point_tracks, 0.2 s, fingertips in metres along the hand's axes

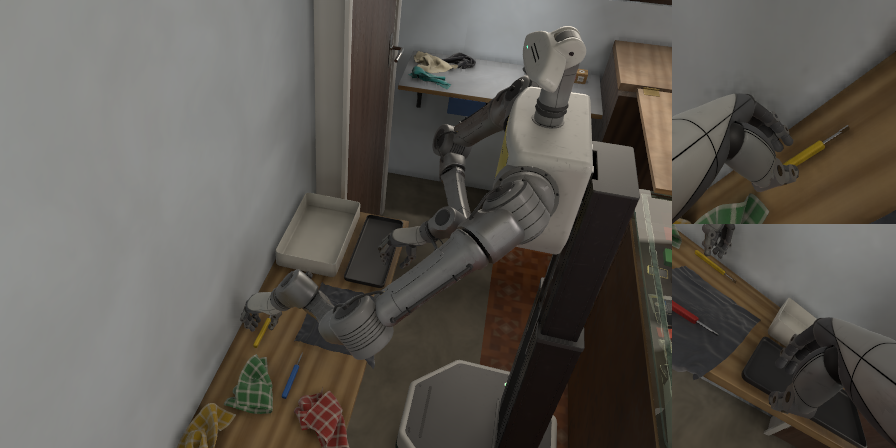R 178 116 1825, -18 71 68, -94 -32 9, 34, tips 15 26 134, 25 76 135, 7 76 135, -11 76 131. L -202 278 1687, -4 75 67, 95 24 -21, 27, tips 15 -29 134, 25 -72 135, 7 -73 135, -12 -73 131. Base. Camera 1371, 1 -75 -66
0: (403.6, 233.8, 1.743)
1: (402.0, 264.2, 1.823)
2: (385.2, 258.4, 1.828)
3 thumb: (0.015, 0.026, 0.134)
4 index: (0.025, 0.076, 0.135)
5 middle: (0.007, 0.076, 0.135)
6 ring: (-0.011, 0.076, 0.131)
10: (261.1, 293.6, 1.607)
11: (270.7, 324.4, 1.682)
12: (255.2, 319.8, 1.692)
13 thumb: (0.015, -0.029, 0.134)
14 index: (0.025, -0.072, 0.135)
15 middle: (0.007, -0.073, 0.135)
16 ring: (-0.012, -0.073, 0.131)
base: (0.000, 0.000, 0.000)

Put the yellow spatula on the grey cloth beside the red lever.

3 thumb: (0.014, 0.026, 0.134)
4 index: (0.025, 0.075, 0.135)
10: (261.4, 293.7, 1.606)
11: (270.8, 324.5, 1.681)
12: (255.2, 319.8, 1.691)
